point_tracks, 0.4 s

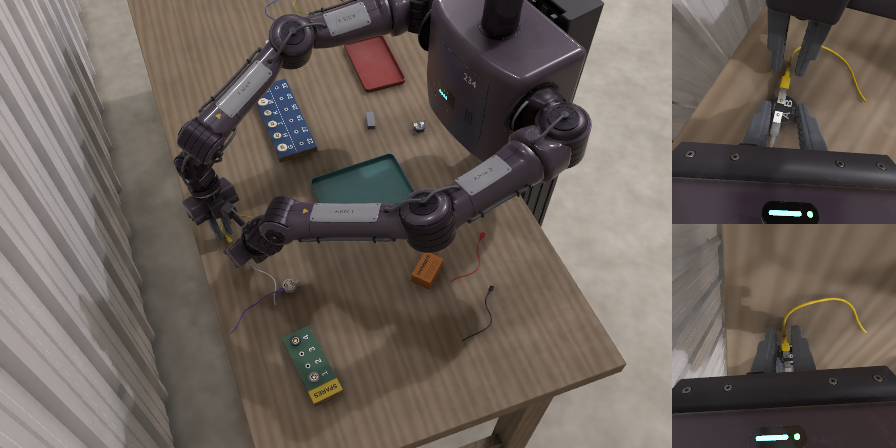R -258 18 1642, 19 72 67, 78 -52 34, 15. L -218 55 1624, -37 15 91, 69 -61 39, 28. Base. Camera 1380, -4 -56 -82
0: (206.4, 191.8, 1.561)
1: (216.2, 234.8, 1.636)
2: (228.9, 226.8, 1.648)
10: (253.4, 240.4, 1.514)
11: (247.0, 240.9, 1.633)
12: (231.3, 254.0, 1.615)
base: (0.000, 0.000, 0.000)

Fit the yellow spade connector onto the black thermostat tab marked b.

0: (206.5, 192.2, 1.561)
1: (218.9, 233.5, 1.638)
2: (226.2, 228.9, 1.645)
10: (253.4, 240.5, 1.514)
11: (242.5, 244.8, 1.628)
12: (235.9, 250.3, 1.620)
